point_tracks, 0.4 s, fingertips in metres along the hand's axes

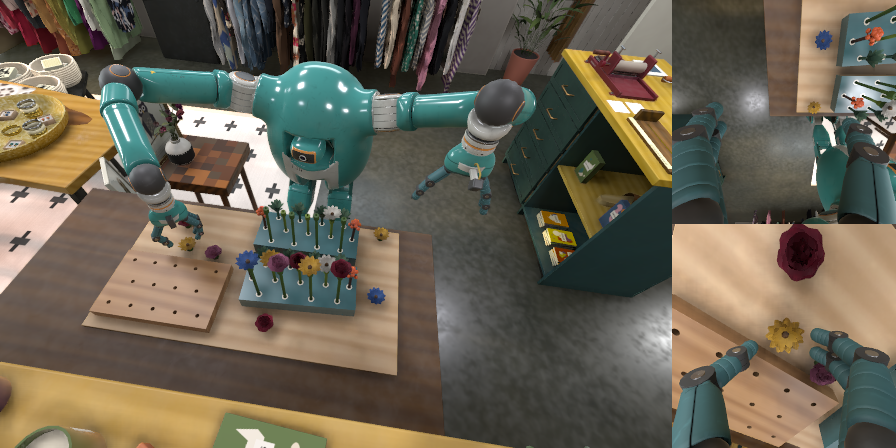R -442 40 893, -5 61 79, 86 -38 35, 58, tips 0 -38 145, 12 37 146, -12 37 147. L 255 -54 689, -5 61 79, -98 -17 8, 126, tips 0 75 145, 12 -74 147, -12 -74 147. Base. Camera 823, 5 -61 -79
0: (166.1, 210.4, 0.798)
1: (167.9, 242.4, 0.880)
2: (195.5, 231.7, 0.907)
3 thumb: (0.000, -0.038, 0.145)
4 index: (0.012, 0.037, 0.146)
5 middle: (-0.012, 0.037, 0.147)
10: (470.3, 156.8, 0.594)
11: (416.4, 193.3, 0.695)
12: (482.7, 204.4, 0.683)
13 thumb: (0.000, 0.075, 0.145)
14 index: (0.012, -0.074, 0.147)
15 middle: (-0.012, -0.074, 0.147)
base: (0.000, 0.000, 0.000)

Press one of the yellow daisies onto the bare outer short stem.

0: (170.0, 217.3, 0.821)
1: (174.0, 247.1, 0.905)
2: (196.1, 238.3, 0.927)
3 thumb: (0.000, -0.030, 0.145)
4 index: (0.012, 0.029, 0.146)
5 middle: (-0.012, 0.029, 0.147)
10: (470.2, 156.8, 0.594)
11: (416.3, 193.3, 0.695)
12: (482.6, 204.3, 0.683)
